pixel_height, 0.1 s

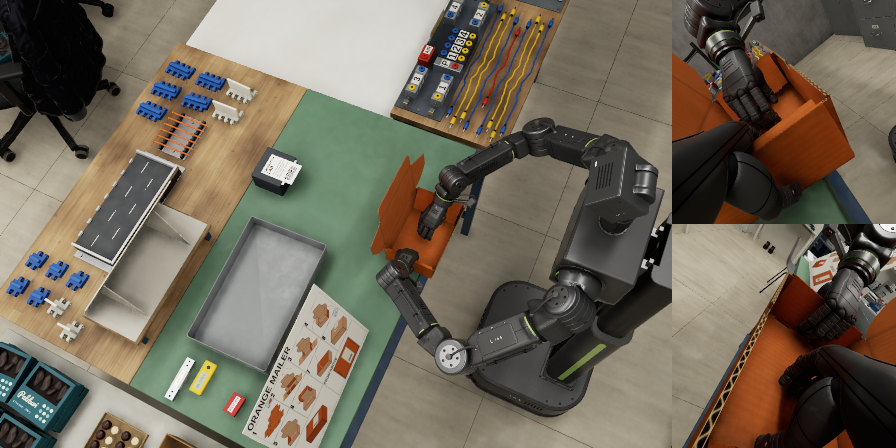R 166 1839 814, 0 100 -1, -63 -1 -77, 51, tips 12 7 104, 18 71 105, 3 70 105, -10 72 102, -23 73 92. L 90 1833 688, 10 99 2, -39 6 -92, 6, tips 14 -31 103, 18 -48 104, 4 -50 103, -11 -51 102, -24 -51 92. Base. Camera 1853, -7 91 42, 100 8 0

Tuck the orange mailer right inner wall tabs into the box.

R433230009499500500499t501501500i500500500m500501500r500499500l500501500 L411268007499499498494t501485495i499507497m500502500r500501500l500502499 B500500500
